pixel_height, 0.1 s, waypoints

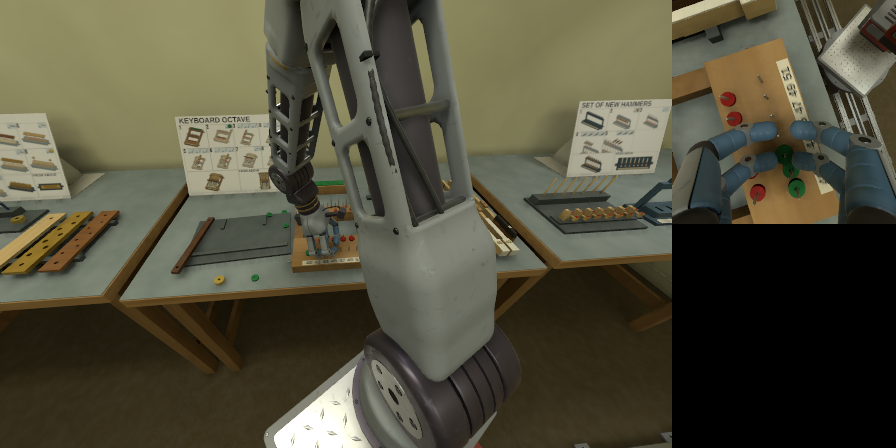R -16 492 430, 34 94 -8, -21 -1 -98, 12, tips 18 -14 130, 18 14 131, -18 16 131, -18 -15 131. Base. Head -35 43. Camera 542, 0 68 74, 100 0 0

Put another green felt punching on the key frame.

R330250040500500500511t500494500i500506500m500496495r500505495 B500500500 E501501
